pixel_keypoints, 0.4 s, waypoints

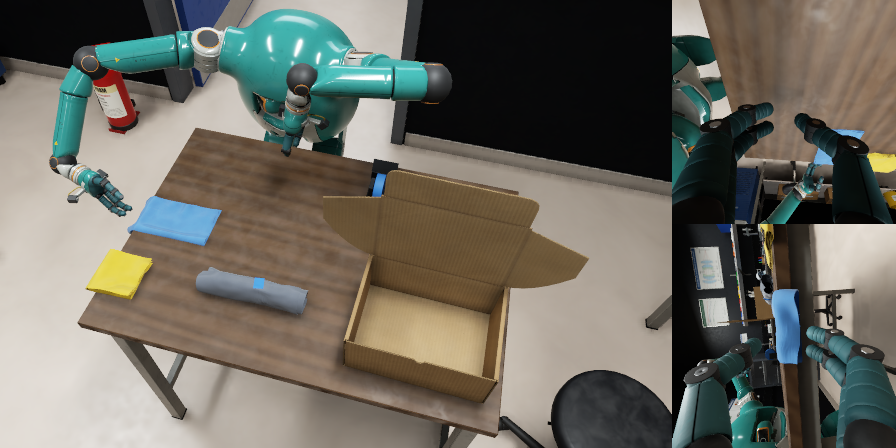R -601 -59 1515, 82 51 -25, -9 55 83, 50, tips 0 -34 145, 12 33 147, -12 33 147. L -120 -204 1410, -19 51 84, -27 80 -55, 23, tips 0 21 146, 12 -20 147, -12 -19 147. Base. Camera 1184, 1 -60 -80

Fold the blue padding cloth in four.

R265461492297469495304495499t500498500i500503500m500503500 L459336500450393499456373502t500501500i500500500m500500500
